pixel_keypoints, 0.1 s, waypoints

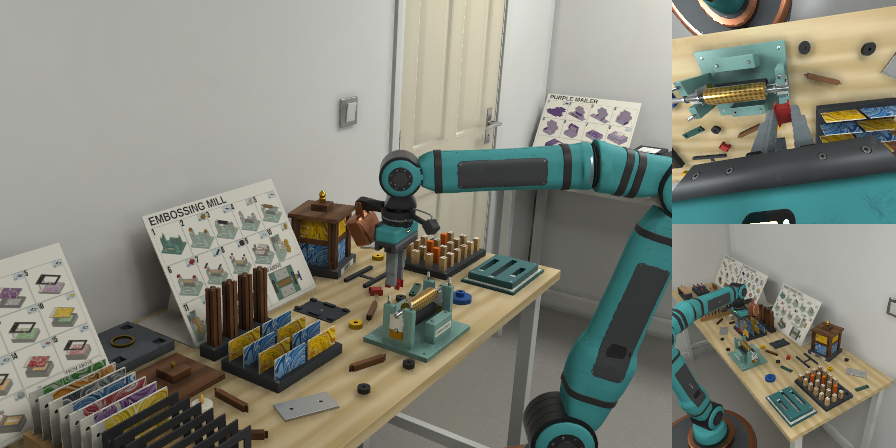R 122 112 1569, -3 95 31, -49 26 -83, 20. Base. Camera 756, 2 -95 -31

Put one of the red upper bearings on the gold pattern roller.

R565519502565598496560602508 B500500500
